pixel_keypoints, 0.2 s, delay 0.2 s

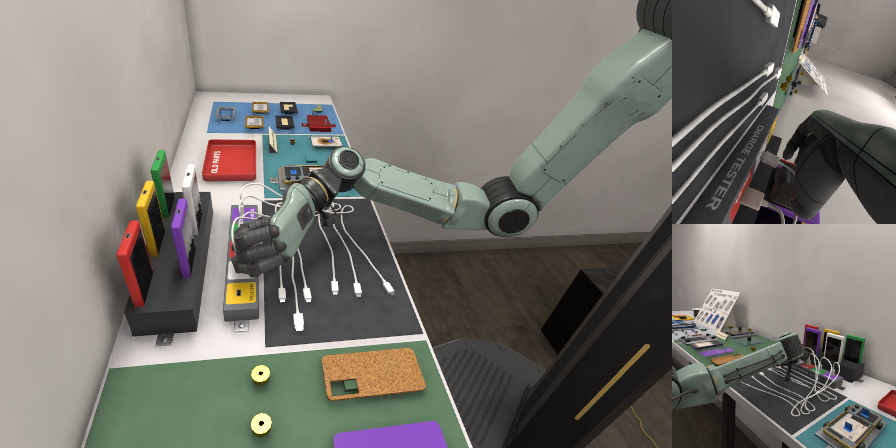R -181 51 666, -95 31 2, 16 57 -81, 5, tips 22 39 129, 24 74 130, 8 52 89, -14 49 79. Base. Camera 532, 9 -79 -61

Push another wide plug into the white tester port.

R460511500395537497394549503t500505500i501491500m500500500r500500500 B500500500
